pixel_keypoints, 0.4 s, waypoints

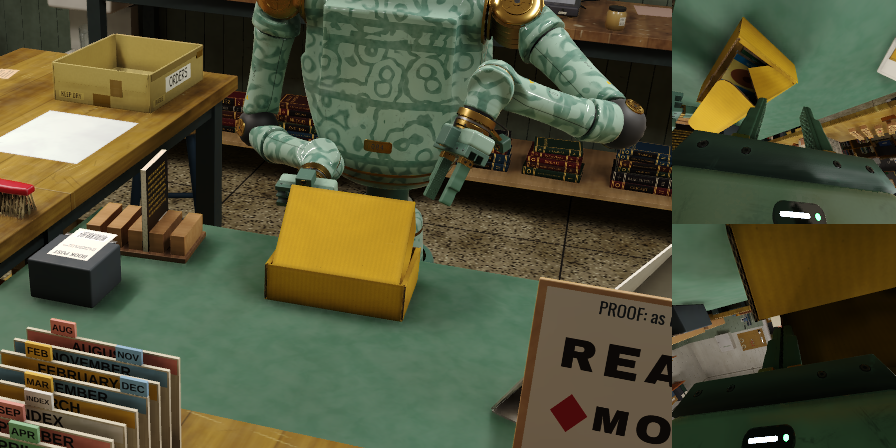R -80 -3 1782, -26 59 -77, 97 14 -22, 2. L 178 -51 1673, -44 90 4, 38 22 -90, 48. Base. Camera 839, 5 -91 -41

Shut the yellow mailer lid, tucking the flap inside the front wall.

R474442500451495500459497500 L594343481576452496568430505 B500500500
